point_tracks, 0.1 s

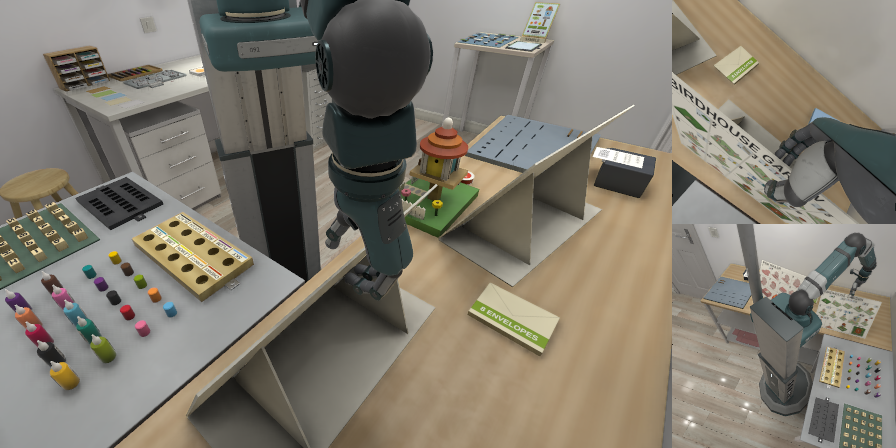R 13 40 425, -44 33 84, 59 81 -2, 31, tips 15 24 124, 24 70 125, 6 70 125. Base. Camera 1357, -2 -79 -62
0: (405.9, 223.4, 0.325)
1: (332.9, 239.2, 0.426)
2: (358.0, 274.0, 0.425)
3: (0.015, 0.024, 0.124)
4: (0.024, 0.070, 0.125)
5: (0.006, 0.070, 0.125)
base: (0.000, 0.000, 0.000)

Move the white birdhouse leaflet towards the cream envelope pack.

0: (417.4, 204.5, 0.310)
1: (339.5, 227.2, 0.411)
2: (365.7, 263.1, 0.409)
4: (0.024, 0.070, 0.126)
